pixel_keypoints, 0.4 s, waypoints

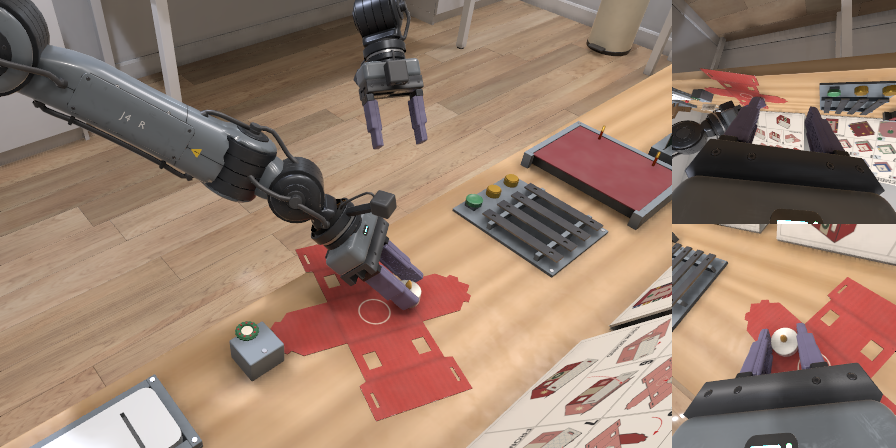R 99 87 789, 72 63 31, -24 64 -73, 36. L 103 -139 930, 16 99 -6, 96 -14 23, 64. Base. Camera 1411, 4 -75 -66

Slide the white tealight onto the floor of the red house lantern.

R510480520564585461540610483 L550264500 B500500500
